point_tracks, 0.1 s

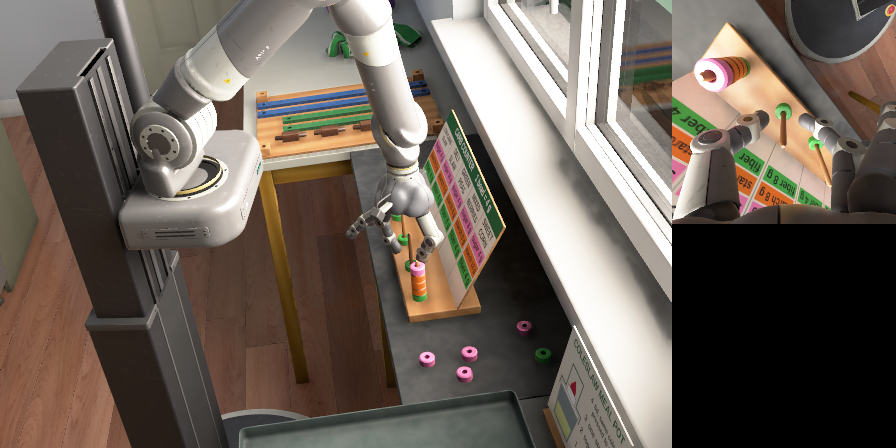R 145 49 1682, 11 82 56, -76 -29 58, 40, tips 0 -32 176, 30 123 159, 0 31 178, -30 120 161. Camera 1083, -11 -82 -56
0: (403.8, 197.5, 1.615)
1: (419.8, 252.4, 1.665)
2: (395.6, 243.1, 1.699)
3: (0.000, -0.032, 0.176)
4: (0.030, 0.123, 0.159)
5: (0.000, 0.031, 0.178)
6: (-0.030, 0.120, 0.161)

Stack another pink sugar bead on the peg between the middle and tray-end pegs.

0: (400.0, 184.5, 1.576)
1: (416.7, 241.0, 1.627)
2: (391.8, 231.8, 1.661)
3: (0.000, -0.033, 0.176)
4: (0.030, 0.124, 0.157)
6: (-0.030, 0.124, 0.157)
